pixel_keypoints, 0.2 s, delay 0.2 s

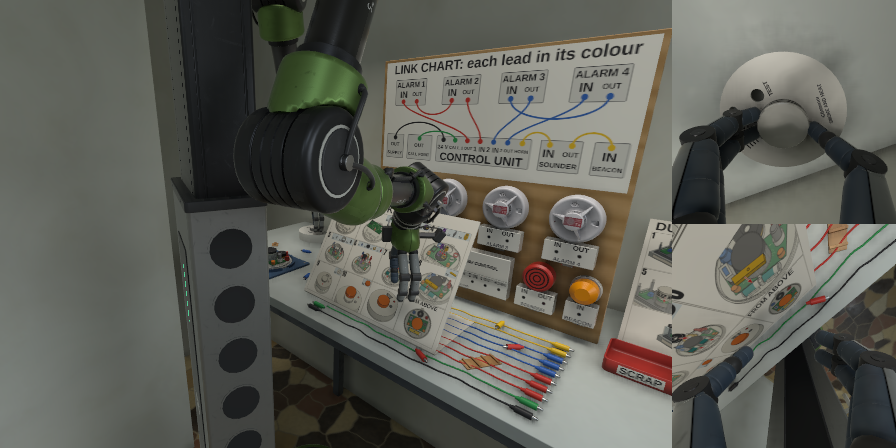R 138 132 788, -2 96 28, 12 28 -95, 67, tips 0 -43 145, 12 42 146, -12 41 146. L -80 8 1515, -1 96 27, -23 -27 94, 49, tips 0 34 145, 12 -33 147, -12 -33 147. Base. Camera 474, 1 -96 -27

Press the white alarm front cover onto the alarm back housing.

R567510499557576503569605496t500499500i500500500m500500500 L480448495478489490481494499t500491499i500507499m500507499 B500500500
